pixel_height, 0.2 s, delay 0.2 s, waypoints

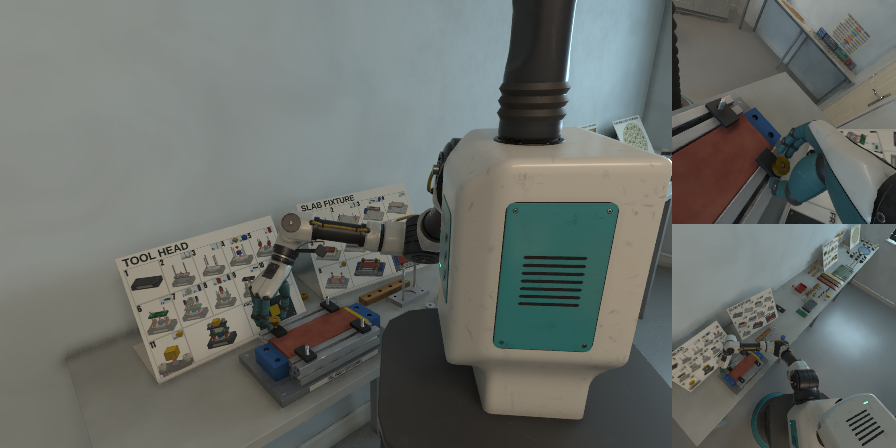R -170 568 892, -1 100 0, -61 0 -79, 36, tips 15 21 124, 23 72 125, 6 72 125, -10 40 64, -22 39 59. Base. Camera 664, -1 35 94, 100 4 0

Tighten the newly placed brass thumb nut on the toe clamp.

R270320099501501500501t500500500i500500500m500500500r500500502l500500500 B500500500
